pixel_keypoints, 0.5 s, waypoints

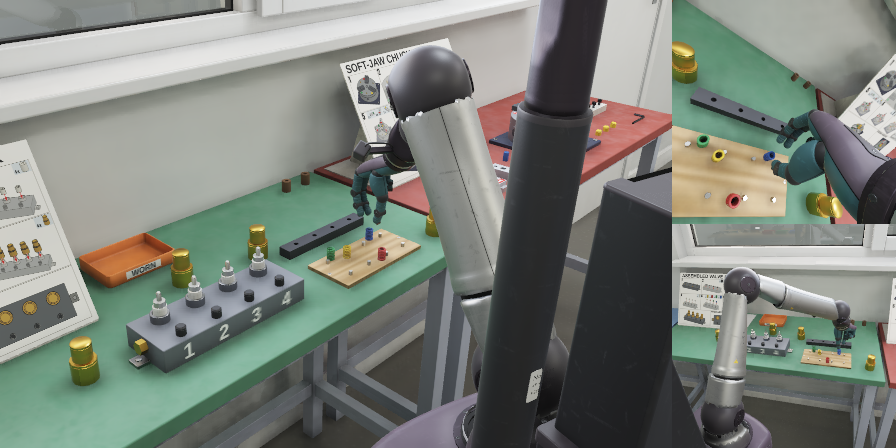R 66 -21 1350, -2 90 44, -53 -39 76, 26, tips 15 26 124, 24 68 125, 6 68 126, -10 40 66, -22 39 59. Base. Camera 644, 2 -90 -44

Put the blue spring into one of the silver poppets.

R535420511538512512527500509t500500500i500500500m500500500r500500500l500500500 B500500500
